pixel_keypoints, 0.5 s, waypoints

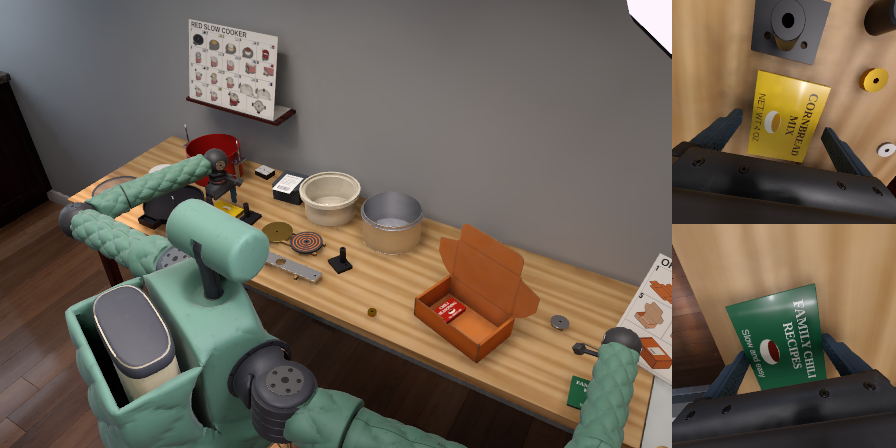R 687 455 1463, 2 79 61, 46 -55 70, 99. L -430 -63 2143, 2 79 61, -53 53 -66, 110. Base. Camera 1289, -2 -79 -62

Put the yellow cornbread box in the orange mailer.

R772714500756782502762733498 L384441505377492505400466505 B500500500
